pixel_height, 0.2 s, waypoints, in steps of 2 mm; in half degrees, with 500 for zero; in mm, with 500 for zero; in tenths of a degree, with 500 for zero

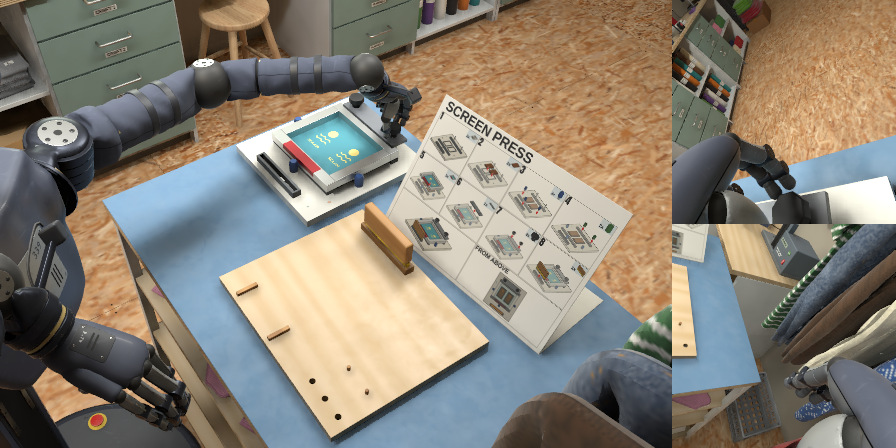R -236 734 425, 0 100 0, 99 0 -15, 96, tips 15 -12 123, 21 106 124, 4 106 125, -13 107 122, -28 104 102. L 132 984 1239, 0 100 0, -56 0 -83, 40, tips 15 -19 124, 24 -74 125, 6 -74 125, -9 -40 66, -21 -39 60. Base. Camera 1933, 0 72 69, 100 0 0

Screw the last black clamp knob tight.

R133392600t500500500 L393125475500501500491t500495500i500504500m501504500r500500500l500500500 B500500500
